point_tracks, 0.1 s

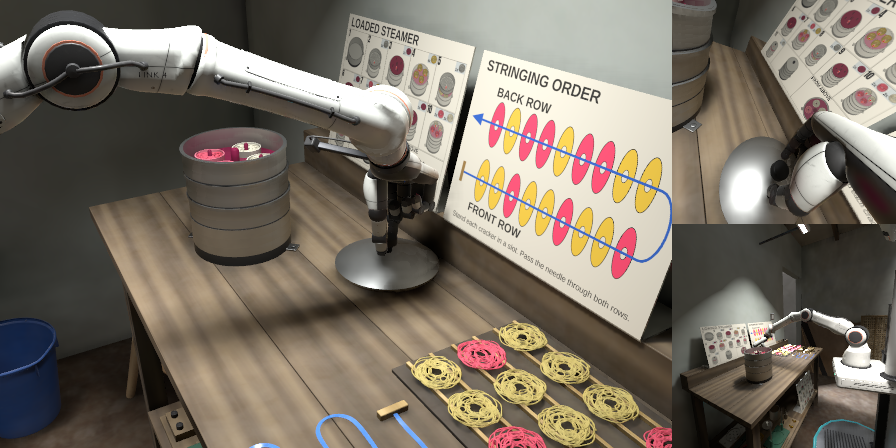R 93 19 1163, 1 89 45, 35 -43 83, 30, tips 21 31 177, 21 103 178, 9 61 105, -14 57 94, -30 55 84. Base. Camera 613, -1 -89 -45
0: (388.3, 172.1, 1.108)
1: (382.4, 240.0, 1.142)
2: (390.3, 227.7, 1.184)
3: (0.021, 0.031, 0.177)
4: (0.021, 0.103, 0.178)
5: (0.009, 0.061, 0.105)
6: (-0.014, 0.057, 0.094)
7: (-0.030, 0.055, 0.084)
base: (0.000, 0.000, 0.000)

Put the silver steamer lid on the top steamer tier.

0: (388.3, 172.0, 1.108)
1: (382.8, 239.4, 1.144)
2: (390.1, 228.0, 1.182)
3: (0.021, 0.034, 0.177)
4: (0.021, 0.098, 0.178)
7: (-0.030, 0.056, 0.084)
